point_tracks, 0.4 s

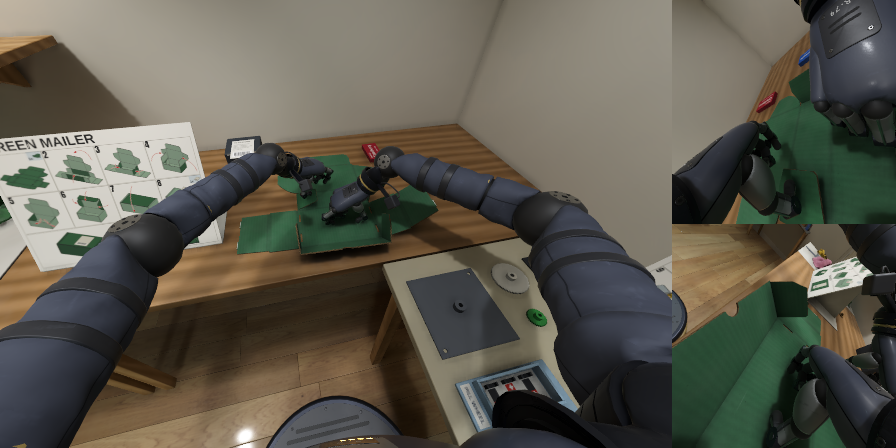R 23 -1 702, -1 61 79, -99 11 -9, 39, tips 16 8 109, 15 80 109, 6 44 75, -10 40 66, -21 39 59. L -59 -110 766, 4 50 87, -73 61 -32, 31, tips 17 -16 108, 16 -79 109, 6 -44 74, -10 -40 66, -21 -39 60. Base. Head -11 47. Camera 515, 0 -68 -73
0: (344.7, 193.2, 0.607)
1: (353.1, 221.7, 0.704)
2: (333.0, 223.9, 0.699)
3: (0.016, 0.008, 0.109)
4: (0.015, 0.080, 0.109)
5: (0.006, 0.044, 0.075)
6: (-0.010, 0.040, 0.066)
7: (-0.021, 0.039, 0.059)
10: (311.8, 160.9, 0.662)
11: (310.2, 192.8, 0.758)
12: (322.4, 183.7, 0.774)
13: (0.017, -0.016, 0.108)
14: (0.016, -0.079, 0.109)
15: (0.006, -0.044, 0.074)
16: (-0.010, -0.040, 0.066)
17: (-0.021, -0.039, 0.060)
base: (0.000, 0.000, 0.000)
head: (-0.192, 0.826)

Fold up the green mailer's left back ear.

0: (346.1, 198.3, 0.621)
1: (354.9, 226.1, 0.717)
2: (333.3, 228.4, 0.711)
3: (0.019, 0.004, 0.109)
4: (0.015, 0.083, 0.110)
7: (-0.021, 0.040, 0.060)
10: (315.4, 165.4, 0.683)
11: (311.4, 197.0, 0.774)
12: (323.7, 188.6, 0.793)
13: (0.016, -0.015, 0.109)
17: (-0.021, -0.039, 0.059)
